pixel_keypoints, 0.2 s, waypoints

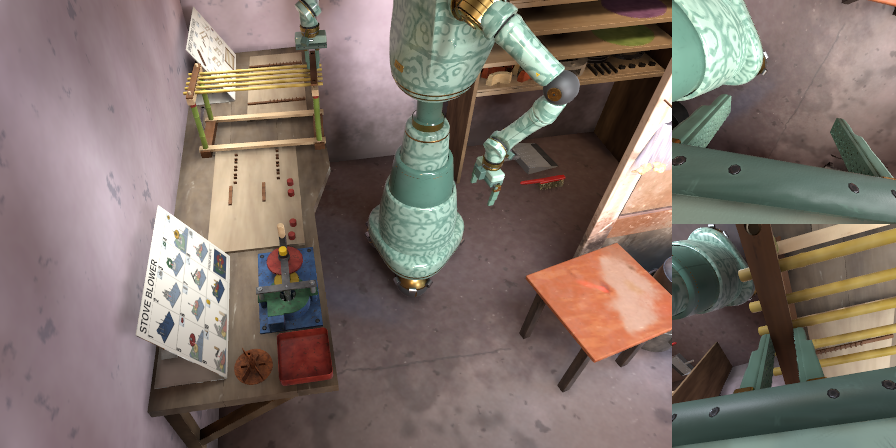R -85 -589 1810, 5 68 73, -100 8 -1, 23. L 523 -119 1751, -3 67 74, 31 71 -63, 110. Base. Camera 2020, -4 -68 -73

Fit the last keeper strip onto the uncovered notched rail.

R473218503479264503474264503 B500500500
